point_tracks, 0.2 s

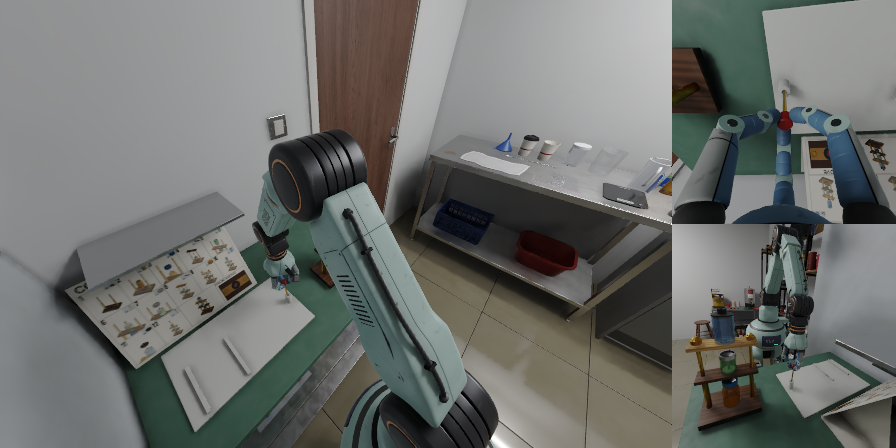R -179 197 775, -2 73 68, -97 14 -18, 13, tips 0 -13 146, 14 8 146, -12 7 146. Base. Camera 781, 0 -77 -64
0: (277.4, 258.7, 0.694)
1: (287.7, 279.5, 0.778)
2: (278.0, 281.3, 0.773)
3: (0.000, -0.013, 0.146)
4: (0.014, 0.008, 0.146)
5: (-0.012, 0.007, 0.146)
base: (0.000, 0.000, 0.000)

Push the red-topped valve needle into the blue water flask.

0: (277.3, 258.0, 0.692)
1: (285.7, 279.3, 0.775)
2: (279.7, 280.4, 0.772)
3: (0.000, 0.001, 0.139)
4: (-0.005, -0.003, 0.135)
5: (0.006, -0.003, 0.135)
